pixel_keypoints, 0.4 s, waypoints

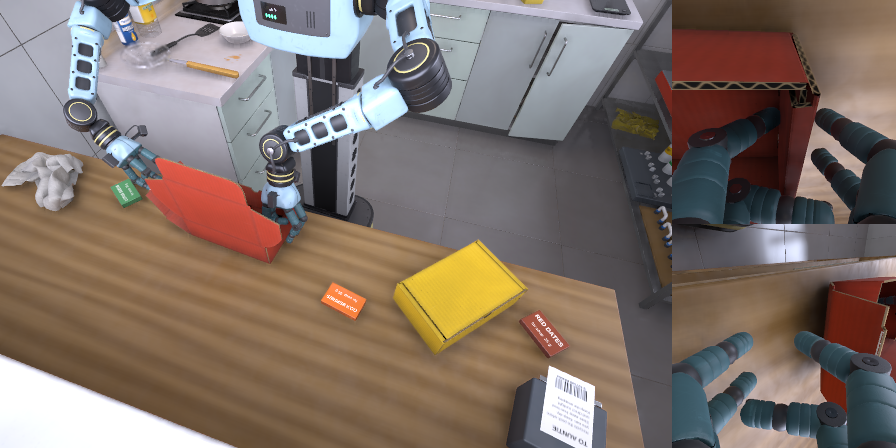R -471 -118 942, 65 65 40, 67 -23 -71, 30, tips 18 -31 131, 19 16 131, -19 -21 99, -19 -31 131. L -133 16 864, -7 83 55, 94 25 -25, 24, tips 18 31 131, 19 -10 131, -19 20 81, -19 31 131. Base. Camera 730, 1 -62 -79

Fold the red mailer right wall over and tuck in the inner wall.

R285383495323436493328429498t500500500i500500500m500499491r500500500 L445446504453514506439508504t500500500i500503499m500498509r500499500 B500500500
